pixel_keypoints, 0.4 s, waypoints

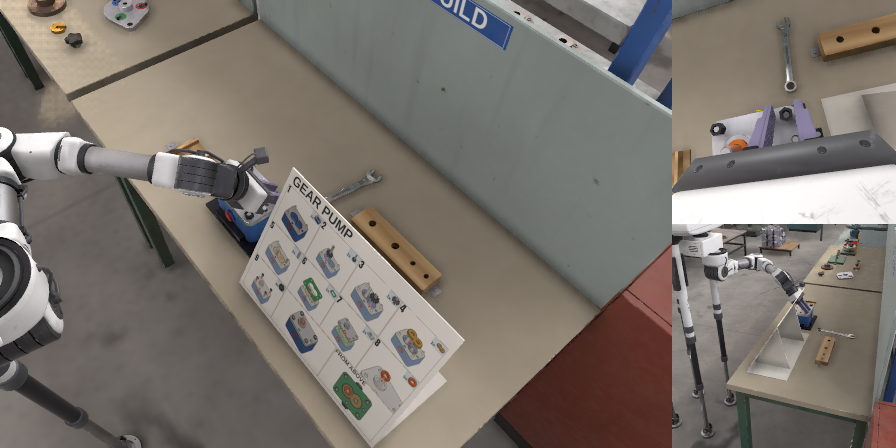R -126 -65 1121, 53 9 85, 62 64 -45, 27. Base. Camera 998, 3 -57 -82

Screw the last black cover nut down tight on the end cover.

R420403501433444502446463500 B500500500
